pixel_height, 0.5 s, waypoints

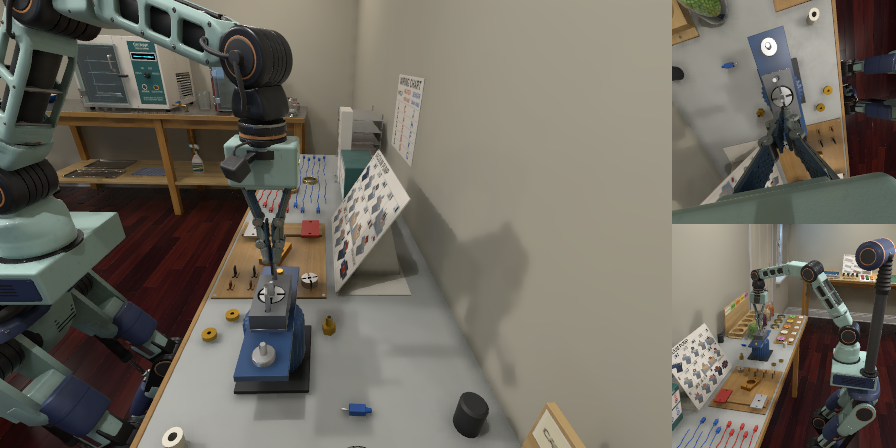R -97 281 431, 0 100 0, -100 0 -4, 3. Base. Camera 514, 2 47 88, 100 -3 0

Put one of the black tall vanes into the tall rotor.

R272262207500500500497 B500500500
